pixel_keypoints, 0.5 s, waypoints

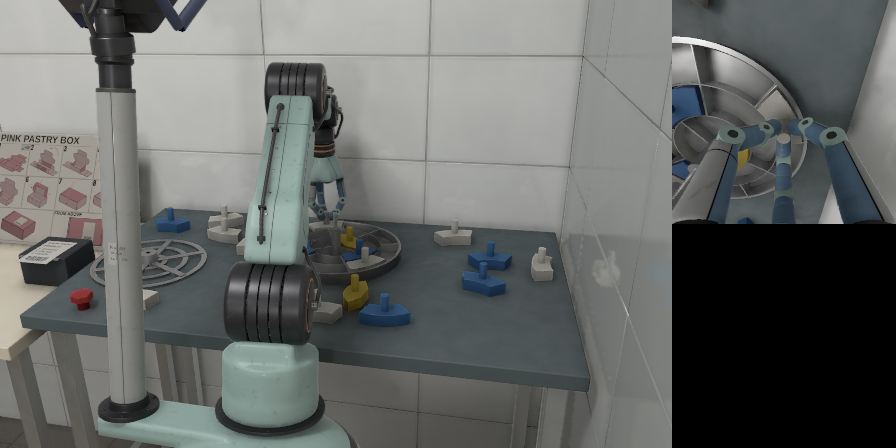R -26 -26 1517, 4 92 38, 68 -31 67, 9, tips 0 -12 146, 10 6 146, -13 7 146. Base. Camera 600, -2 -93 -37

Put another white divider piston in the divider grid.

R486408498482484495495475502t500491500i509505500m493505500
